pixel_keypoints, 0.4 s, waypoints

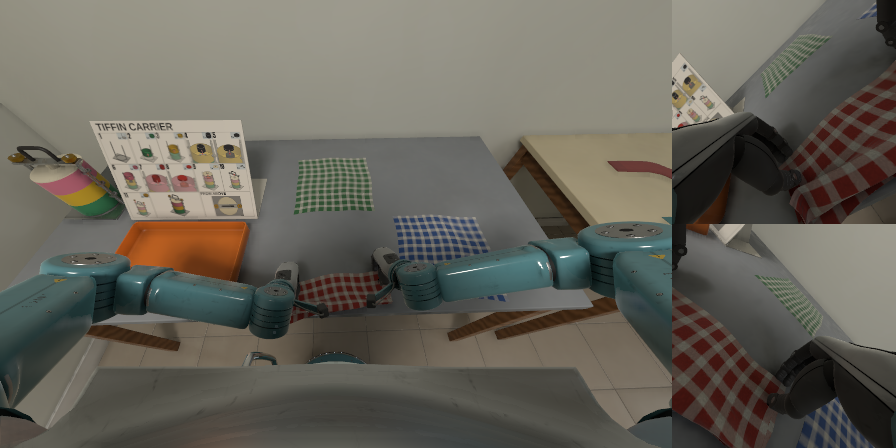R 120 139 623, 0 57 82, -16 -81 56, 22, tips 15 29 124, 21 66 125, 4 66 125. L -110 171 600, 0 57 82, 16 81 -56, 22, tips 15 -28 124, 21 -65 125, 4 -65 125. Base. Head 0 55. Camera 612, 0 -57 -82

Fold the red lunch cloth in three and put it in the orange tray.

R550546507544587502539562510t500500500i500500500m500500500 L450568508459609503458582510t500500500i500500500m500500499 B500500500 E500500
